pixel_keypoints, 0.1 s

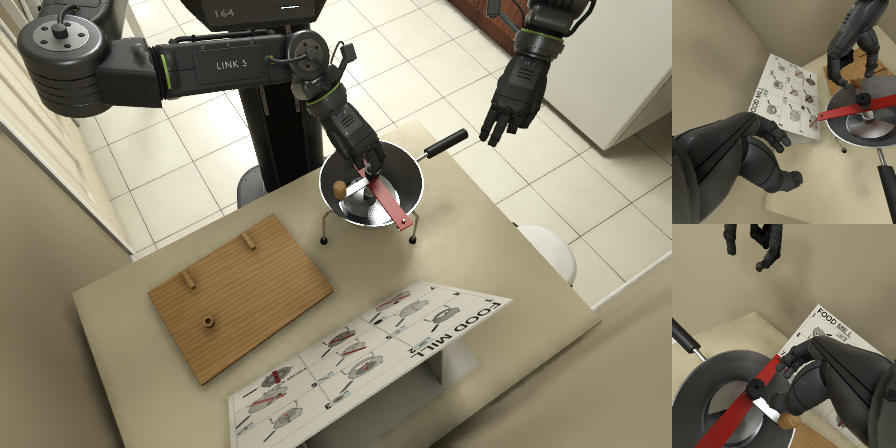R 50 -113 766, 18 41 89, 63 65 -43, 28, tips 13 19 105, 20 60 106, 5 60 105, -9 35 54, -18 34 49. L 246 -153 704, 2 47 88, 42 -80 42, 34, tips 12 -16 105, 20 -63 105, 5 -63 106, -8 -34 56, -18 -33 50. Base. Camera 857, -1 -47 -88

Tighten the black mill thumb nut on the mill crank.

R483356490502396491519426484t500500500i500500500m500500500r500499501l500499501 L681264500660337499650370502t500500500i500500500m500500500r500500500l500500500 B500500500
